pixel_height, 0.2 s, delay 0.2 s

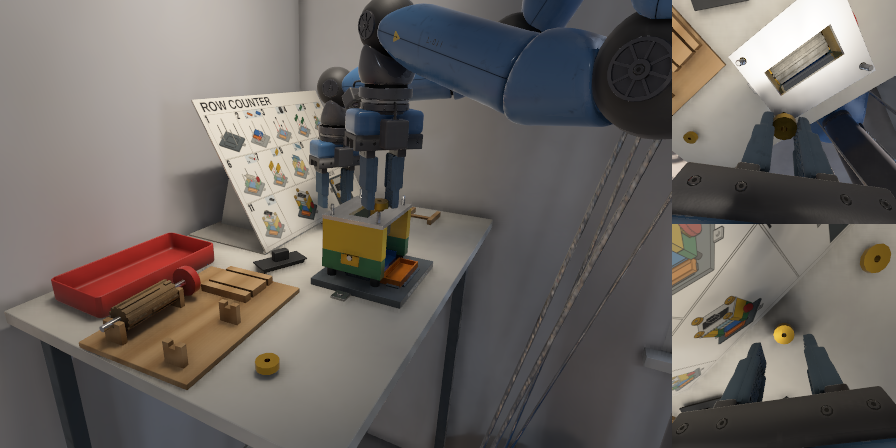R 1 263 877, -1 100 0, 89 1 47, 43. L 65 177 598, 0 100 0, 96 0 28, 25. Base. Camera 326, 1 34 94, 100 -2 0

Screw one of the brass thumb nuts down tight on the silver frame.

R333198063500500500501 L379204139500500500489 B500500500
